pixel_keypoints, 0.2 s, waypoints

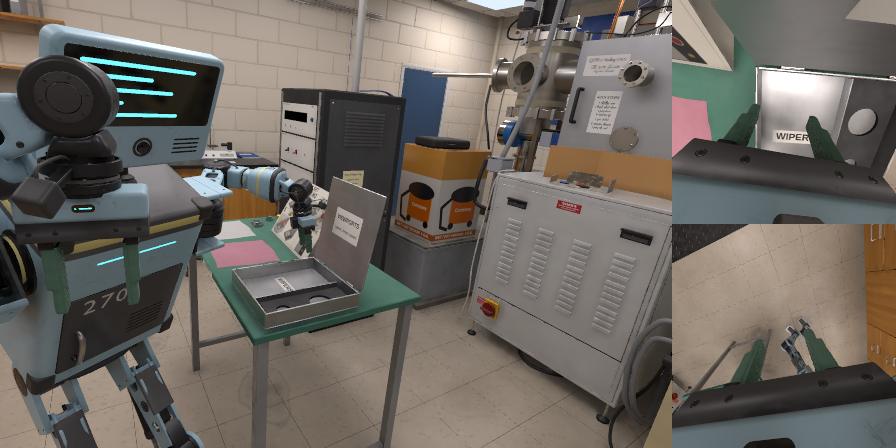R -261 79 417, -8 95 30, -91 6 -42, 56. L -110 77 1373, 5 93 36, 39 32 -87, 66. Base. Camera 625, 8 -95 -30

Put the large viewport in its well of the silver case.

R250446503302597502223611502 L466484501473537501465524501 B478528520
